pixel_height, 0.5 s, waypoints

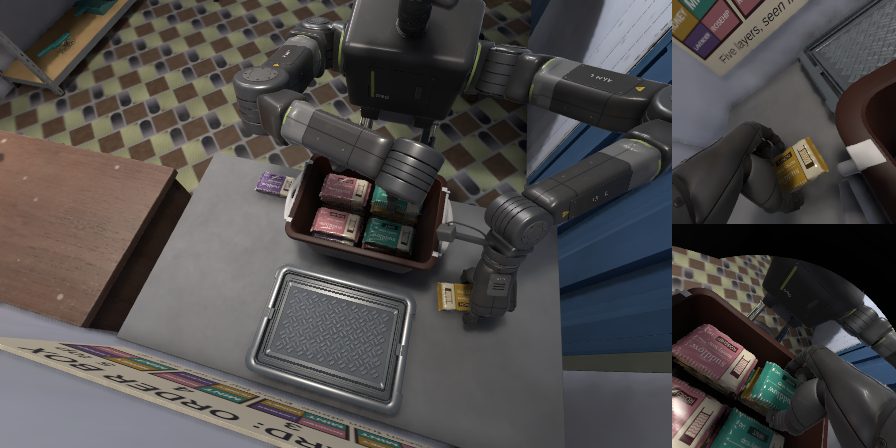R 100 535 315, 1 100 -9, 27 9 96, 35, tips 15 12 125, 15 79 125, 6 45 62, -10 43 56, -22 42 51. L 245 637 125, 2 99 12, 8 -12 99, 46, tips 15 -5 124, 15 -88 126, 6 -43 74, -10 -40 66, -21 -39 60. Base. Camera 666, -3 90 42, 100 4 0

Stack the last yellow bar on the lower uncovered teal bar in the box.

R393196119500500500485t502527495i503472494m500499501r500500500l501500500 L463298019500500500501t500500500i500499500m500500500r500500500l499500499 B500500500
